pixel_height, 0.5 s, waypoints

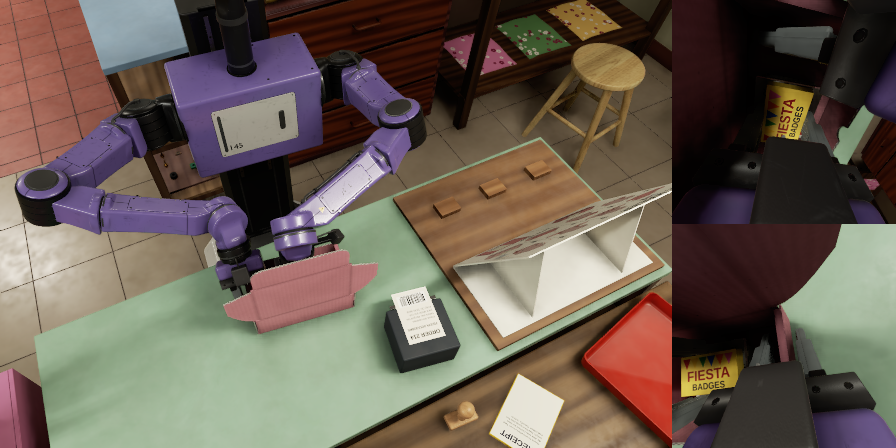R -178 995 478, 25 76 -59, -95 9 -30, 34. L -82 985 531, 0 100 1, -30 -1 95, 53. Base. Camera 1031, 0 82 58, 100 1 0

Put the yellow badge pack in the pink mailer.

R252305048 L300286038499500500513 B500500500
